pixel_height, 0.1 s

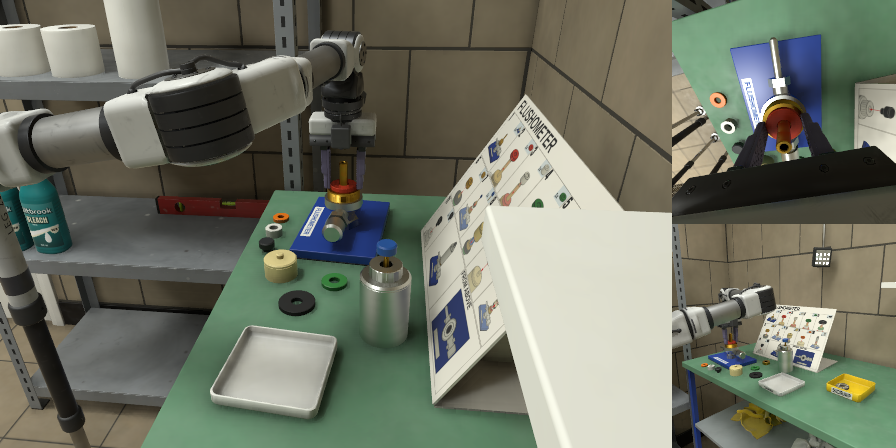R 10 371 857, 1 100 1, 99 -1 -11, 47. Base. Camera 477, -1 47 88, 100 1 0

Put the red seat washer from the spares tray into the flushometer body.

R343180105500500500517 B500500500
